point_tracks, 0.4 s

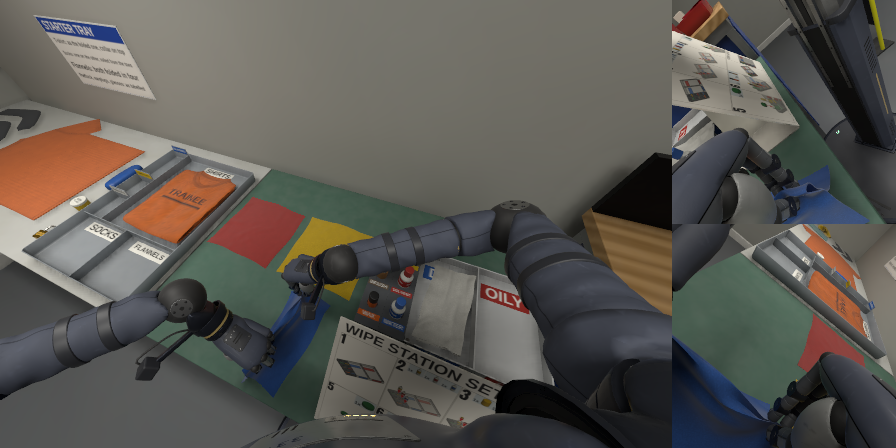R -93 174 629, -2 64 77, -90 -35 26, 0, tips 15 31 125, 22 46 124, 4 46 125, -13 47 122, -28 49 109. L -172 301 523, 2 65 76, -90 -32 29, 0, tips 16 -37 124, 22 -52 126, 4 -51 125, -13 -48 122, -27 -49 110. Base. Head -8 50. Camera 687, 0 -64 -77
0: (294.4, 266.8, 0.537)
1: (302.7, 291.1, 0.627)
2: (296.1, 287.9, 0.632)
3: (0.015, 0.031, 0.125)
4: (0.022, 0.046, 0.124)
5: (0.004, 0.046, 0.125)
6: (-0.013, 0.047, 0.122)
7: (-0.028, 0.049, 0.109)
10: (237.9, 347.4, 0.431)
11: (252.2, 359.4, 0.526)
12: (259.6, 363.9, 0.520)
13: (0.016, -0.037, 0.124)
14: (0.022, -0.052, 0.126)
15: (0.004, -0.051, 0.125)
16: (-0.013, -0.048, 0.122)
17: (-0.027, -0.049, 0.110)
base: (0.000, 0.000, 0.000)
head: (-0.137, 0.874)

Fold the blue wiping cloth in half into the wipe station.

0: (295.2, 248.0, 0.509)
1: (303.8, 276.3, 0.599)
2: (296.8, 273.2, 0.604)
3: (0.016, 0.046, 0.120)
4: (0.020, 0.040, 0.122)
5: (0.004, 0.043, 0.123)
6: (-0.013, 0.048, 0.122)
10: (239.8, 331.1, 0.402)
11: (254.6, 346.9, 0.497)
12: (262.5, 351.4, 0.491)
13: (0.017, -0.049, 0.120)
14: (0.021, -0.043, 0.123)
15: (0.004, -0.048, 0.124)
16: (-0.012, -0.047, 0.121)
17: (-0.028, -0.050, 0.110)
head: (-0.135, 0.873)
